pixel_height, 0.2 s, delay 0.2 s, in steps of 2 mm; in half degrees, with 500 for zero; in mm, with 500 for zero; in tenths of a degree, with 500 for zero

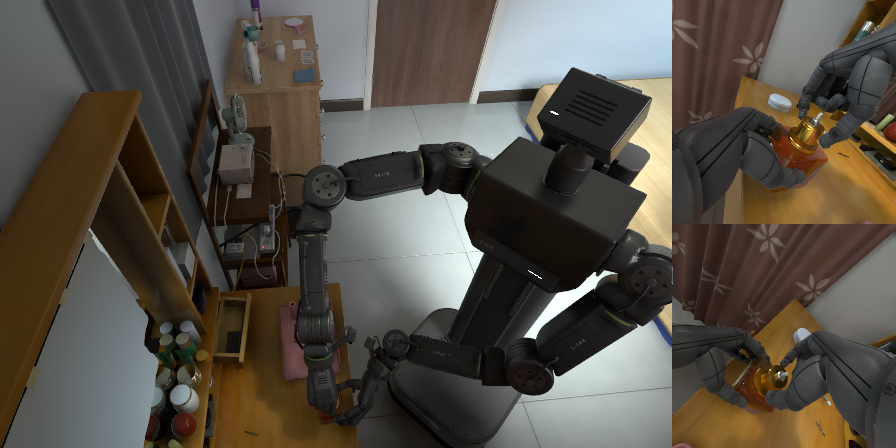R -22 962 308, -1 100 2, 14 2 -99, 22, tips 12 15 104, 13 64 105, 6 36 62, -8 34 53, -18 33 49. L -5 1010 315, -91 41 -12, -13 1 99, 52, tips 13 -10 105, 18 -75 107, 4 -74 106, -10 -75 102, -23 -72 92. Base. Camera 1805, 0 75 66, 100 0 0

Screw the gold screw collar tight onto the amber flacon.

R328398422500428499497t500503500i499497500m500500500r499500502l501500502 L335403397500500500485t498458486i500512501m500521497r500507500l499499500 B500500500
